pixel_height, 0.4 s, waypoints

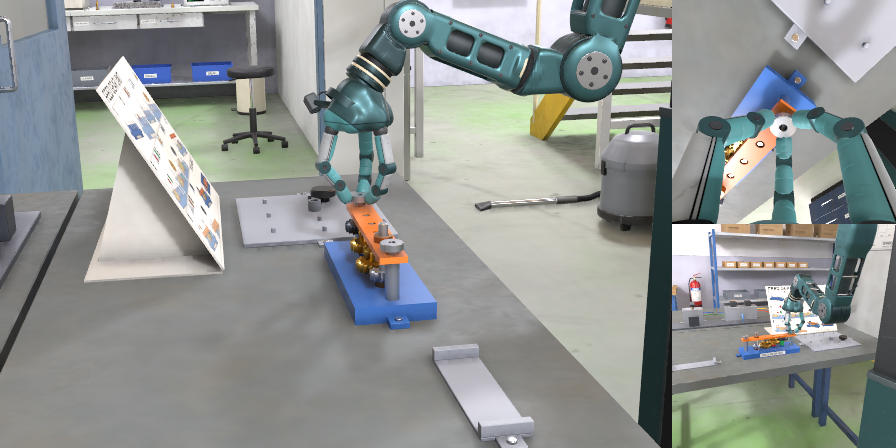R 26 329 1294, 0 100 0, 96 0 29, 22, tips 0 -20 152, 16 9 151, -17 10 151. Camera 429, -1 28 96, 100 2 0

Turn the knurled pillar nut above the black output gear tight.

R359190101500493500487t500501500i499499500m501499500
